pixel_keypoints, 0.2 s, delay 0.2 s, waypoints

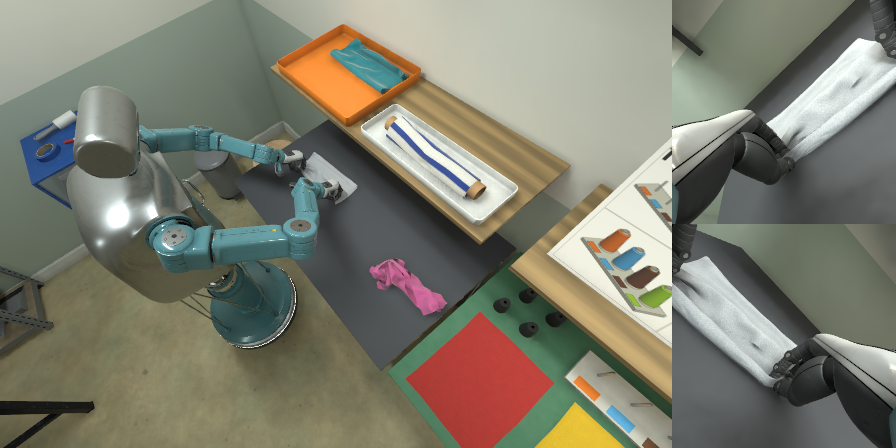R -12 -107 1294, 18 45 87, 73 -66 19, 0, tips 15 45 122, 28 50 124, 5 55 125. L -156 -237 1390, 18 46 87, -73 66 -20, 0, tips 15 -44 121, 17 -58 125, 4 -55 124. Base. Camera 1073, -13 -49 -86

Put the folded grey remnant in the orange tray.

R490433495494460495498455495t504524488i492487493m500490495 L456389496462418496466413496t504479489i503519492m500508496 B499500500
